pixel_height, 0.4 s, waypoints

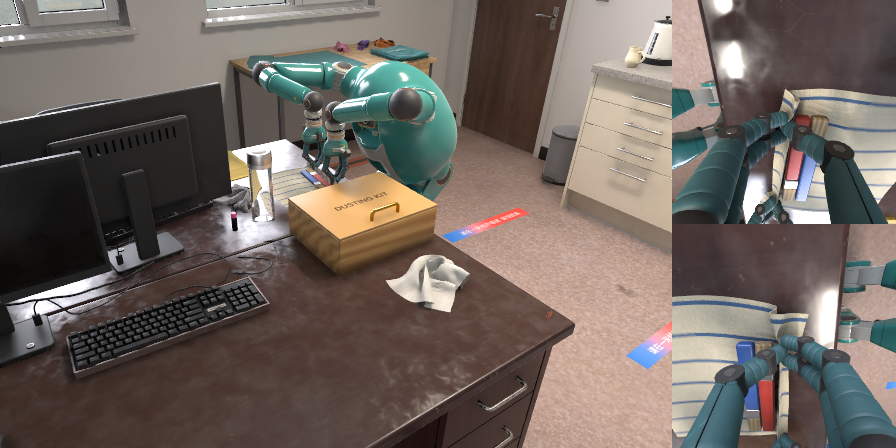R -75 778 1766, 0 100 0, 85 0 53, 0, tips 0 -5 145, 12 5 147, -12 4 146. L 2 769 1623, -1 100 0, -85 -1 -52, 0, tips 0 6 145, 12 -3 145, -12 -3 146. Base. Camera 810, 0 51 86, 100 -1 0

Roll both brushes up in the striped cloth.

R310162035500500500500t500528482i500478488m500479488 L329178042500500500501t500473483i500519489m500521488 B500500500
